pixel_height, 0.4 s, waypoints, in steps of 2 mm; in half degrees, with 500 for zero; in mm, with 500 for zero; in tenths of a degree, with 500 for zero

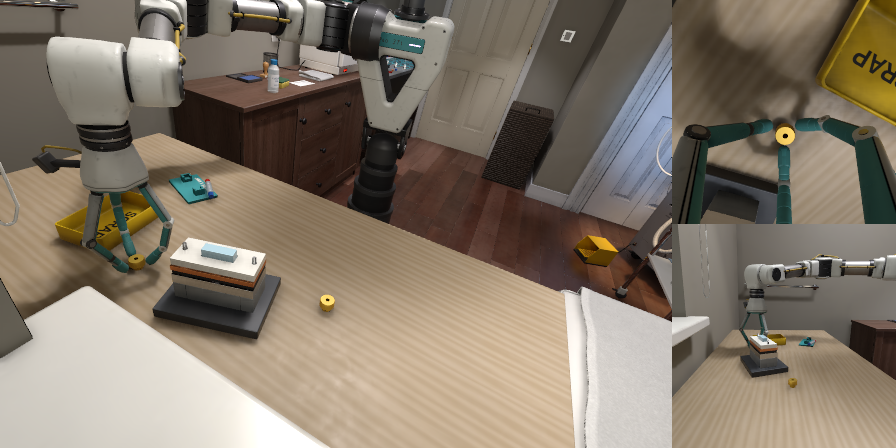R -285 412 444, 0 100 -1, 34 1 94, 31, tips 0 -22 199, 19 11 200, -19 11 199. Base. Camera 1214, 8 55 83, 99 -14 0

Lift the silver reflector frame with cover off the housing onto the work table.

R131226434500498500541t500478500i520511500m480511500 B500500500
